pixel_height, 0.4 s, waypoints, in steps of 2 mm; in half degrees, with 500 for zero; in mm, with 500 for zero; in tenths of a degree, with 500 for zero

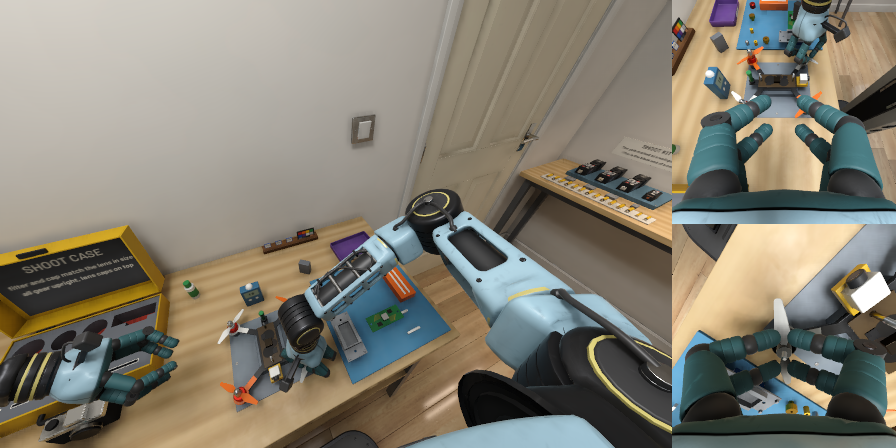R -65 622 188, -1 100 0, -93 -1 36, 5, tips 19 -10 108, 19 11 108, -19 11 108, -19 -11 108. L -319 471 143, 72 62 32, 41 0 -91, 26, tips 19 21 131, 19 -21 131, -19 -21 131, -19 21 131. Base. Camera 1460, 0 67 75, 100 0 0

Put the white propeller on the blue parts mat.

R308354434500499500495t500502499i500497498m500497498r500503498 L165359495500500500499t500500500i500500500m500499500r500501500 B500500500
